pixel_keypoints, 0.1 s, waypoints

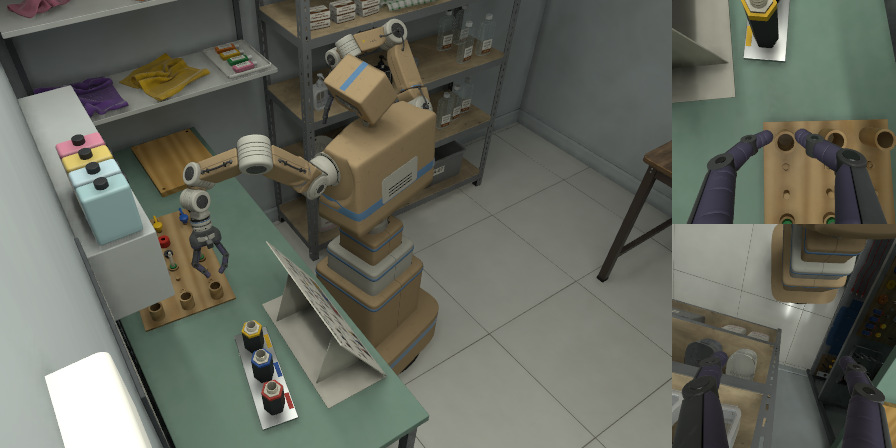R 7 -432 2177, 1 73 68, -68 50 -53, 126, tips 0 -74 146, 0 74 147. L -371 144 1702, 14 90 40, -89 30 -35, 24, tips 0 21 146, 0 -20 147. Base. Camera 1400, -1 -73 -68

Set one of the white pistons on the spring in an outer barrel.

R501292500513323500488345500i500500500 L361493535364547535375542533t500500500i500500500 B500500500
